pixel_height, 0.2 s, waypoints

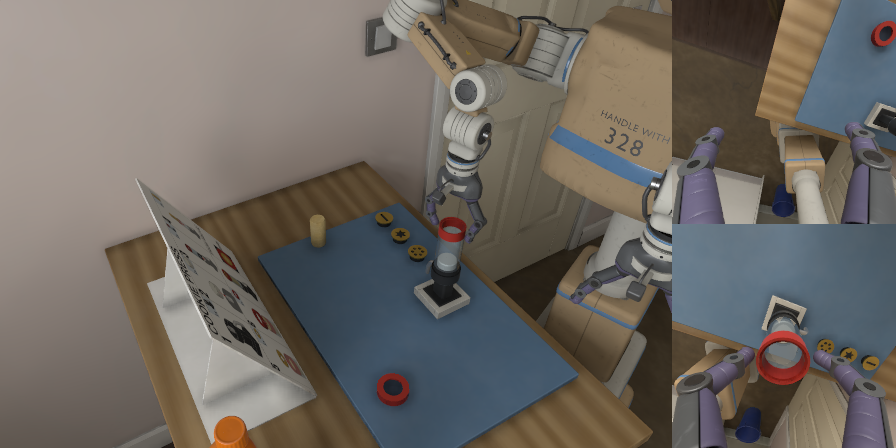R 223 748 849, 0 100 0, -74 0 67, 63, tips 0 -40 146, 0 40 146. L 418 650 527, 0 100 0, -76 0 65, 126, tips 0 75 146, 0 -74 147. Base. Camera 978, -1 65 76, 100 2 0

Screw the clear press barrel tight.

R451227230500500500494t500505500i500495501 L626319328
